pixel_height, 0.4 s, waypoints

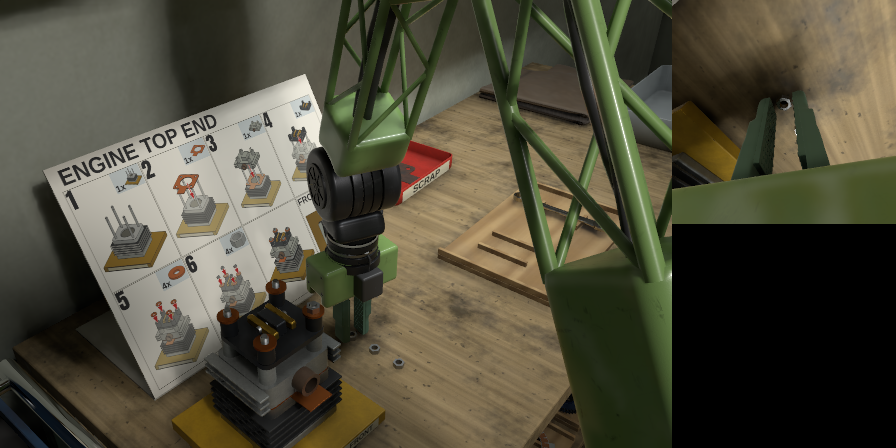R 15 610 676, 0 100 0, 83 0 56, 19. Base. Camera 614, -1 54 84, 100 1 0

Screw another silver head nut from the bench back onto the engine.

R351338000500501500481 B500500500
